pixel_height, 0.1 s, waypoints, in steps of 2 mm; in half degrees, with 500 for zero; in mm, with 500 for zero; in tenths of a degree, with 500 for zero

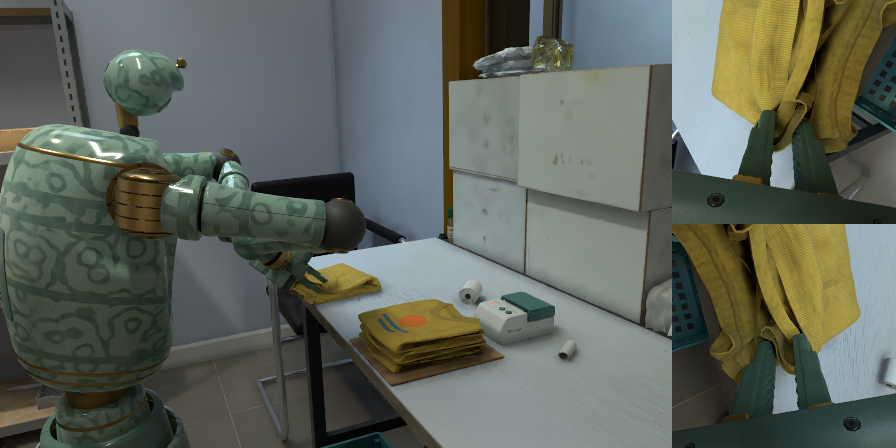R -66 433 1202, 61 67 42, 61 -74 30, 16. L -116 434 1301, 67 68 29, -58 73 -36, 16. Base. Camera 1228, -1 24 97, 100 6 0

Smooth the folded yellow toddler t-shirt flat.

R313282400500499501500 L295270399501500500499 B500500500
